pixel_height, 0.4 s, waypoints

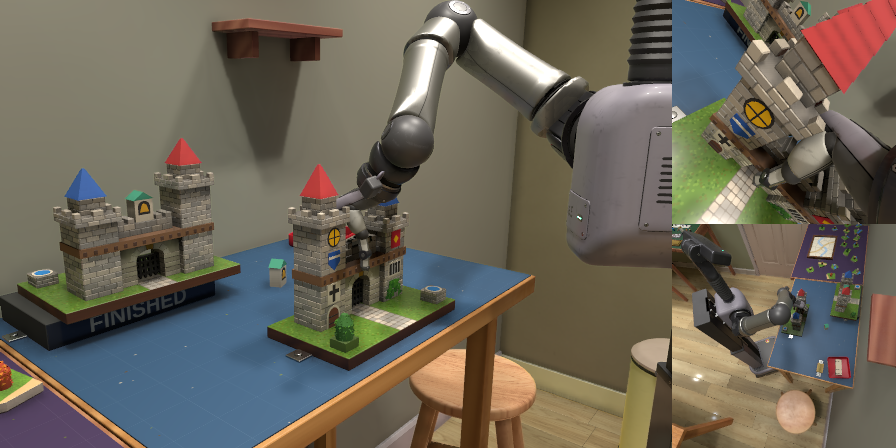R 9 250 806, -1 100 -3, -80 1 60, 69, tips 13 -2 104, 17 80 105, 3 80 105, -11 80 102. Base. Camera 352, 0 24 97, 100 0 0

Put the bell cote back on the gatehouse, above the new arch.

R339214164500498500475t500513500i500488500m500488500r500489500 B500500500
